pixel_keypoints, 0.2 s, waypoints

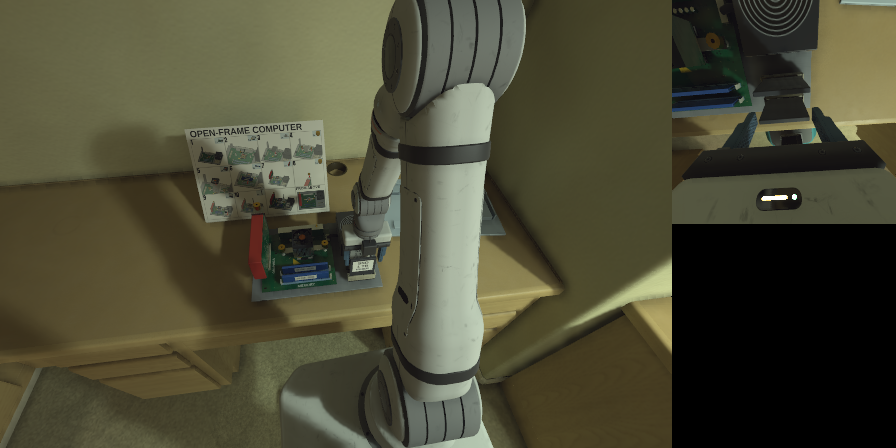R 72 90 789, 0 65 76, 99 -10 8, 79. Camera 778, 0 -64 -77

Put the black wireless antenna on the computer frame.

R533490460509540463547533463
